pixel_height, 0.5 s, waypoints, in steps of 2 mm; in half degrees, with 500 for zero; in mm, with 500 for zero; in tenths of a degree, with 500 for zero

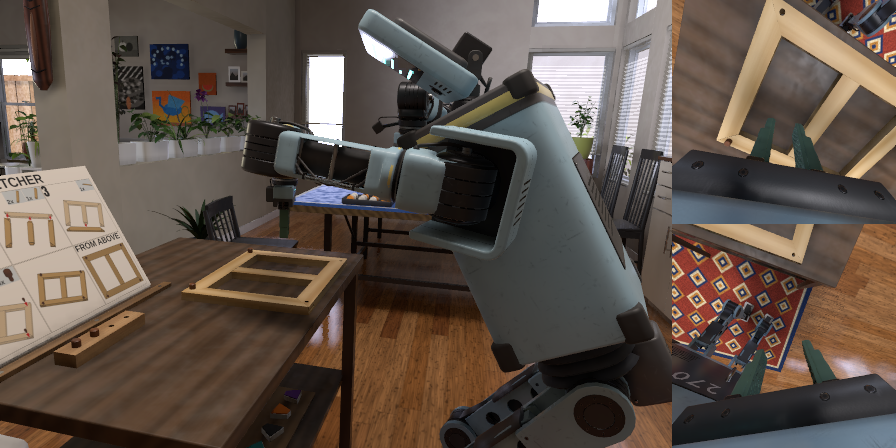R 186 149 1203, 0 100 0, -28 0 96, 50. L -122 279 1178, -1 100 1, 2 1 -100, 26. Base. Camera 1201, 1 21 98, 100 -3 0

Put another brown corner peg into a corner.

R407181526 L230250458499468500503 B500500500
